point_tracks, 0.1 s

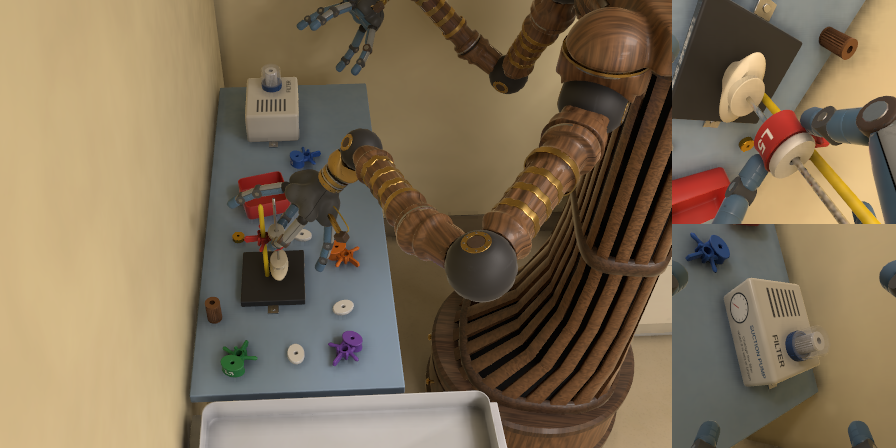R -19 -471 2067, -70 72 0, -65 -63 42, 195, tips 0 -110 179, 109 0 179, 0 109 179, -109 0 179. L -123 23 1650, -61 59 53, -16 57 -81, 45, tips 0 33 178, 116 0 177, 0 -32 179, -116 0 177. Base. Camera 1328, 0 -71 -71
0: (359.3, 13.2, 2.067)
1: (354.7, 67.9, 2.022)
2: (302.1, 24.3, 2.111)
3: (0.000, -0.110, 0.179)
4: (0.109, 0.000, 0.179)
5: (0.000, 0.109, 0.179)
6: (-0.109, 0.000, 0.179)
10: (310.5, 199.5, 1.586)
11: (273.5, 242.6, 1.623)
12: (280.2, 224.9, 1.676)
13: (0.000, 0.033, 0.178)
14: (0.116, 0.000, 0.177)
15: (0.000, -0.032, 0.179)
16: (-0.116, 0.000, 0.177)
base: (0.000, 0.000, 0.000)

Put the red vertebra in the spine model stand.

0: (359.3, 13.3, 2.067)
1: (354.7, 67.9, 2.022)
2: (302.1, 24.3, 2.111)
10: (310.8, 209.7, 1.607)
11: (275.0, 250.0, 1.650)
12: (280.1, 236.2, 1.691)
13: (0.000, 0.025, 0.175)
15: (-0.001, -0.019, 0.174)
16: (-0.115, 0.000, 0.177)
